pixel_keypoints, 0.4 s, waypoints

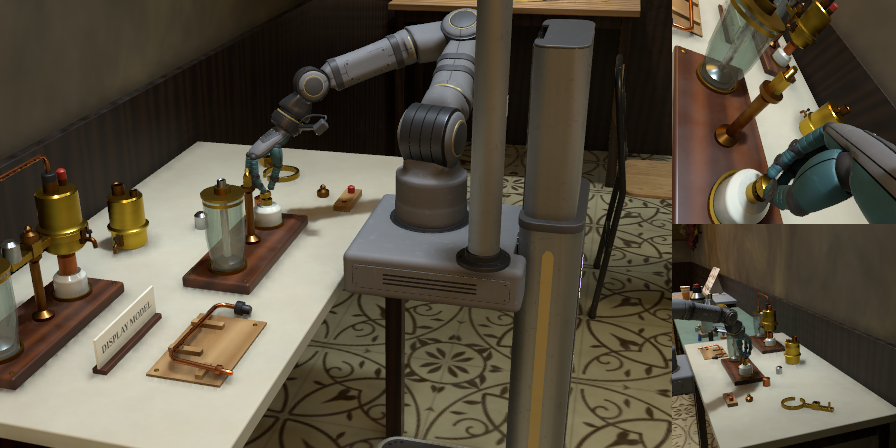R -137 -76 1752, 3 92 40, -93 17 -32, 5, tips 13 31 104, 20 48 105, 6 48 105. Base. Camera 733, -3 -92 -40

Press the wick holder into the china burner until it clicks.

R426354500435440499425442501t505536479i496481491m499482490 B500500500
